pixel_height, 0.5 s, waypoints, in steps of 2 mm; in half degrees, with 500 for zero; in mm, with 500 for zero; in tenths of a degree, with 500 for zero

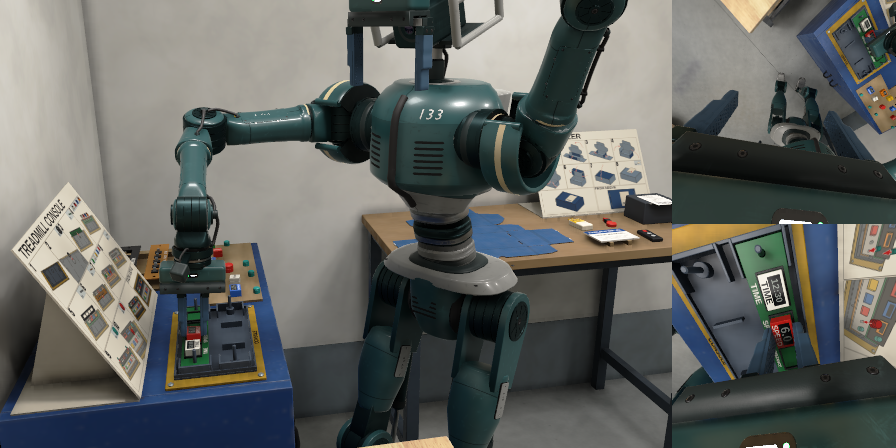R -263 525 1082, -6 100 -5, -98 -6 -18, 23. L 73 87 974, 0 100 0, -72 0 70, 110. Base. Camera 1472, -1 30 96, 100 2 0

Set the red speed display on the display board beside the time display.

R191329472507500493496 B500500500
